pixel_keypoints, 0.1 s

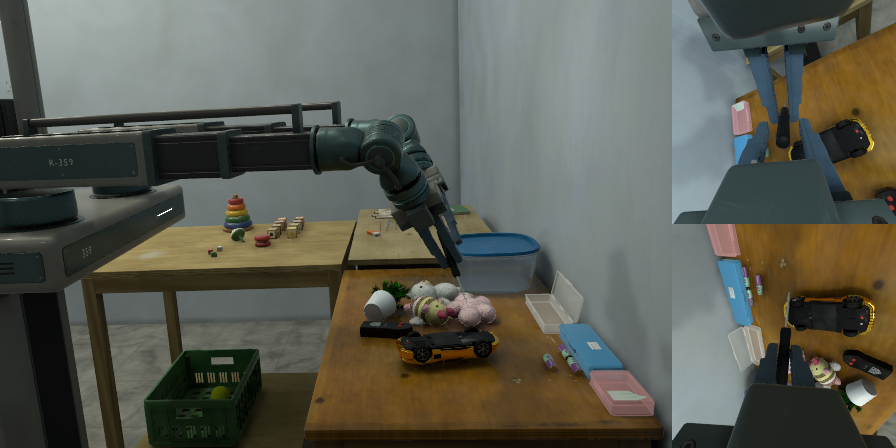R 193 58 995, 51 73 45, -86 42 30, 14. L 188 32 1018, 26 85 -46, -86 42 29, 34. Camera 1227, -6 -98 -20

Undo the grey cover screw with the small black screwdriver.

R580471500617545502607553498 L584442500602530495612523505
